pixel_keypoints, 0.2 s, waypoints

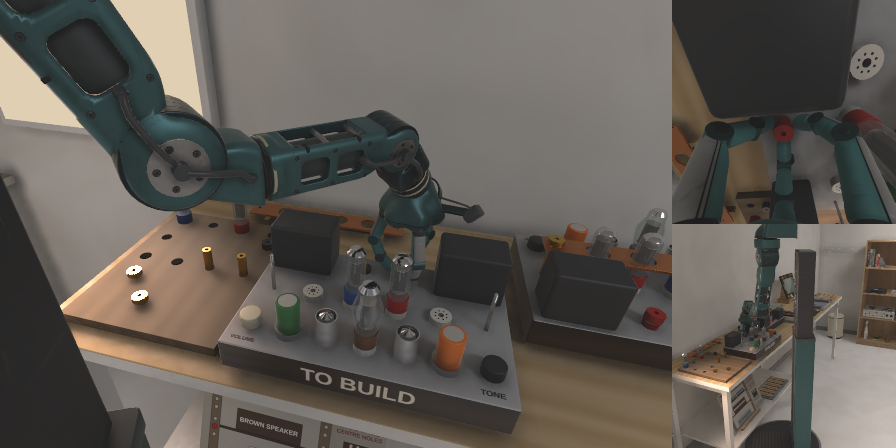R 113 69 675, -2 85 52, -76 32 -56, 29, tips 0 -23 152, 20 11 153, -20 11 152. Base. Camera 497, 2 -85 -52

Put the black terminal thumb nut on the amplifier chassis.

R575450488577538492556557487t500500500i500500500m501500500 B500500500
